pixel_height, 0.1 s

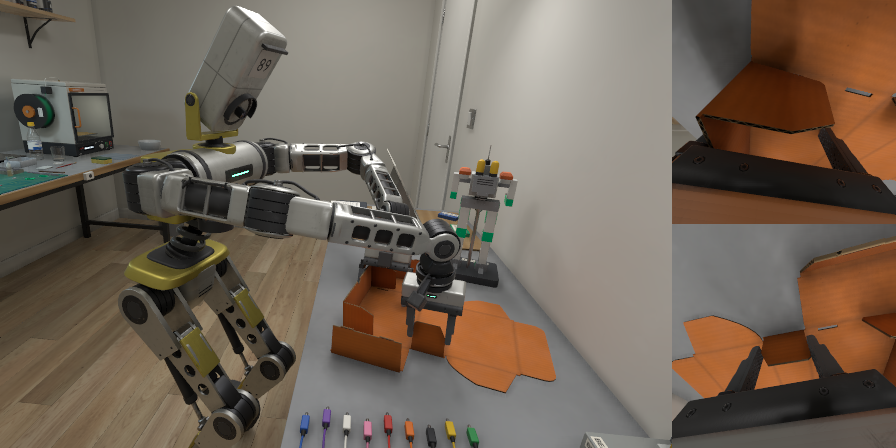R 212 439 644, 9 99 12, -94 4 35, 62. L 143 472 837, -10 94 -34, 94 -2 -33, 102. Base. Camera 488, 2 33 95, 100 -6 0

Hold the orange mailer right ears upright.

R427334044498500496490 L380301003502500503501 B500500500
